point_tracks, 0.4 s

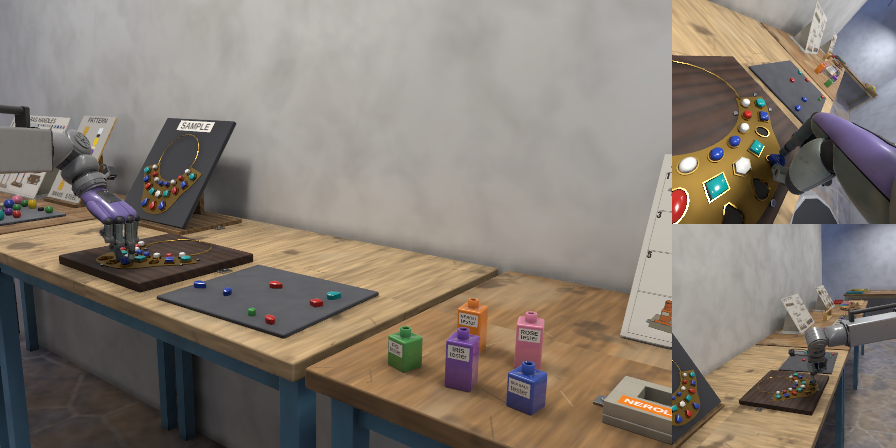R -417 60 1240, 0 98 20, 89 10 -45, 0, tips 15 38 122, 15 67 123, 7 35 82, -8 30 74, -18 32 67. Base. Camera 363, 0 -98 -21
0: (118.4, 193.3, 1.215)
1: (118.8, 253.1, 1.244)
2: (126.3, 254.3, 1.235)
3: (0.015, 0.038, 0.122)
4: (0.015, 0.067, 0.123)
5: (0.007, 0.035, 0.082)
6: (-0.008, 0.030, 0.074)
7: (-0.018, 0.032, 0.067)
base: (0.000, 0.000, 0.000)

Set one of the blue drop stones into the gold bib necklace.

0: (118.6, 196.3, 1.217)
1: (119.0, 256.0, 1.246)
2: (126.5, 257.2, 1.237)
3: (0.015, 0.041, 0.121)
4: (0.015, 0.065, 0.123)
6: (-0.008, 0.030, 0.073)
7: (-0.017, 0.032, 0.067)
